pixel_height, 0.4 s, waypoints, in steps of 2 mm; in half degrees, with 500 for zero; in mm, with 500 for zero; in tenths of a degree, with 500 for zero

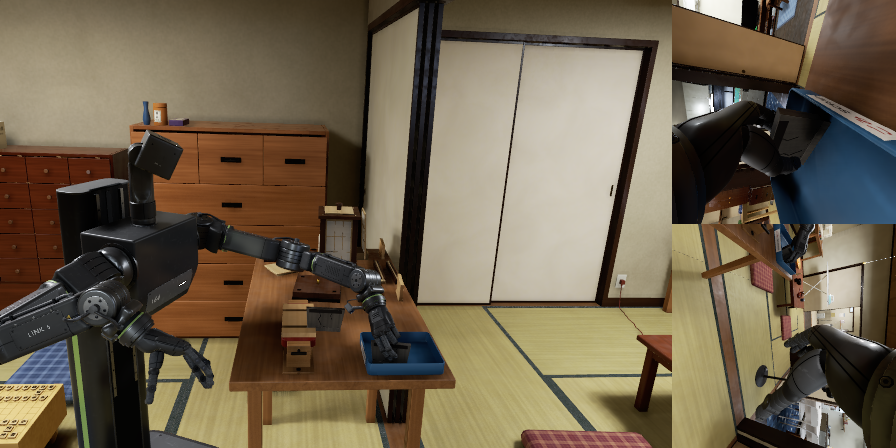R -257 532 771, 30 82 -49, 86 0 52, 81, tips 13 -10 103, 18 89 104, 3 90 105, -11 90 102, -24 88 86. L 172 669 1172, 55 83 -12, 14 6 99, 30, tips 12 -18 105, 20 -61 105, 5 -61 105, -8 -34 55, -18 -33 49. Base. Camera 1492, 1 27 96, 100 -4 0

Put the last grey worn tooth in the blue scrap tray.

R178389480t500500500i500500500m500500500r500500500l500500500 L389340426500500500499t500500500i500500500m500500500r500500501l501500500 B500500500
